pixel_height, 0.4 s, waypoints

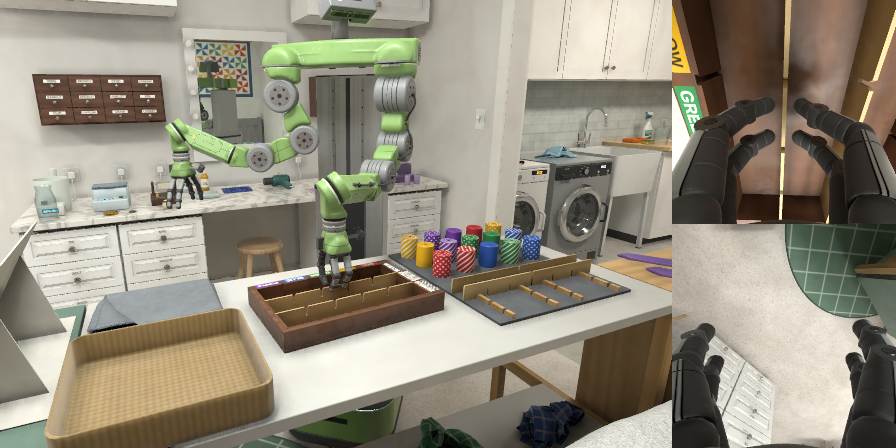R -562 363 1629, 0 100 0, -27 0 -96, 126, tips 18 -74 147, 18 74 147, -18 74 147, -18 -74 147. L -9 475 1107, 0 100 1, 46 1 -89, 17, tips 18 16 146, 18 -17 147, -18 -17 146, -18 17 146. Base. Camera 535, 0 27 96, 100 1 0

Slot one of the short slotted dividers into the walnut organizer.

R185200172500500500500t500500500i500500500m500500500r500500500 L352259119500500500501t500500500i500501499m500501500r500500500 B500500500
